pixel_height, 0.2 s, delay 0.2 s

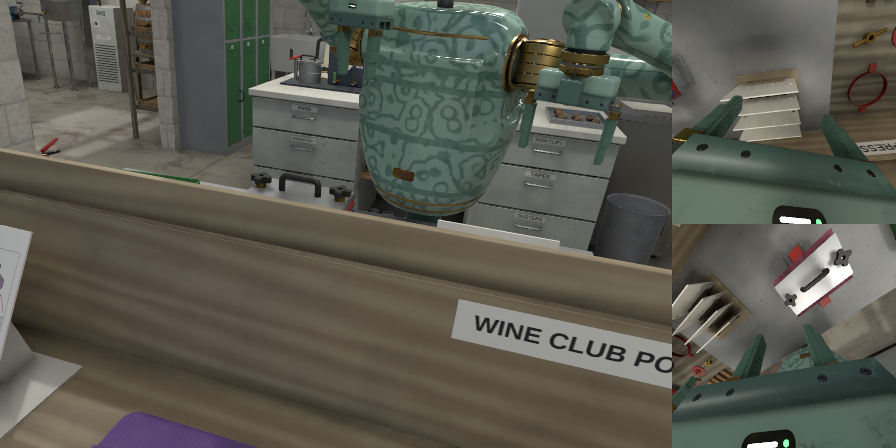R 46 133 951, 0 100 0, -74 0 68, 54. L 386 215 810, 0 100 0, 80 0 -60, 110. Base. Camera 527, 3 42 91, 100 -7 0

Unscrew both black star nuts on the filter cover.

R354071390503557484500
